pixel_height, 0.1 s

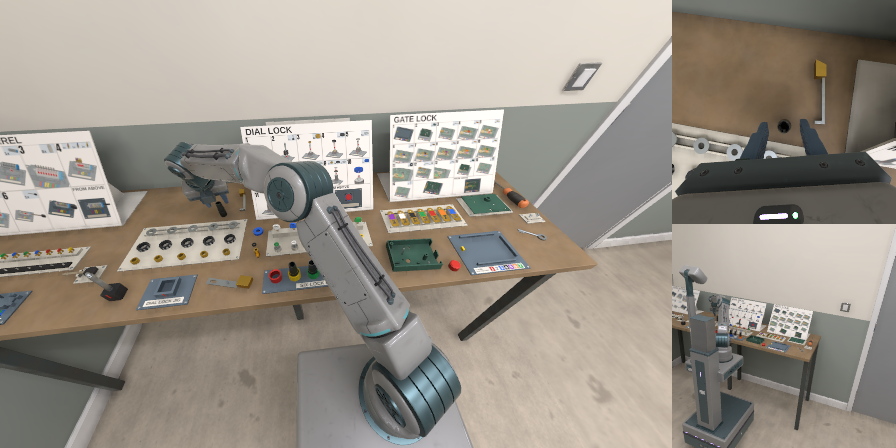R -401 494 577, -15 91 38, 93 0 37, 44. Base. Head -7 46. Camera 562, 0 72 69, 100 0 0

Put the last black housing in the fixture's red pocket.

R218205047500500500500 E500500
